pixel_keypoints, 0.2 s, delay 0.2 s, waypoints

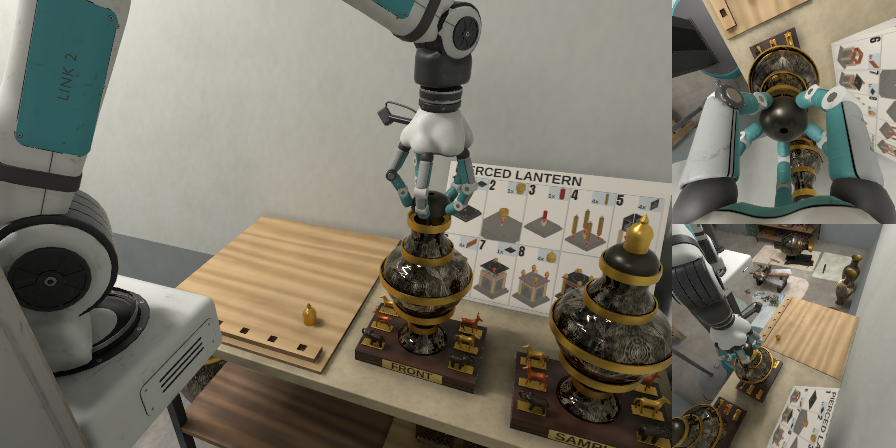R 152 -39 722, 3 86 50, 99 5 -14, 56, tips 0 -36 146, 34 -11 146, 21 30 146, -21 29 145, -35 -11 146. Base. Camera 641, -5 -88 -48

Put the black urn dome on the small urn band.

R599366510573471508612474511t500505499i492503498m496494498r504495498l508503498 B500500500
